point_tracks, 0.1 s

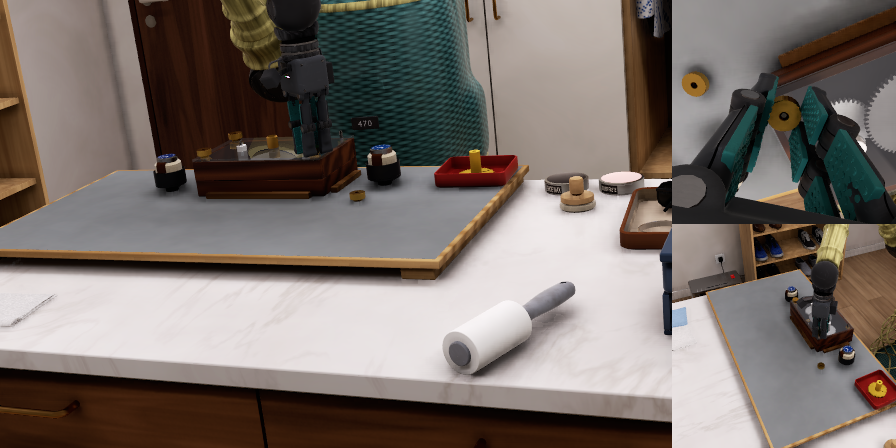R -40 -138 1893, 13 95 29, -45 -21 87, 22. Camera 540, -13 -95 -29
0: (301.9, 71.2, 1.858)
1: (316.9, 143.1, 1.874)
2: (306.1, 139.5, 1.911)

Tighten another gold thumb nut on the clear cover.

0: (302.3, 70.6, 1.858)
1: (314.8, 142.4, 1.878)
2: (308.0, 139.4, 1.907)
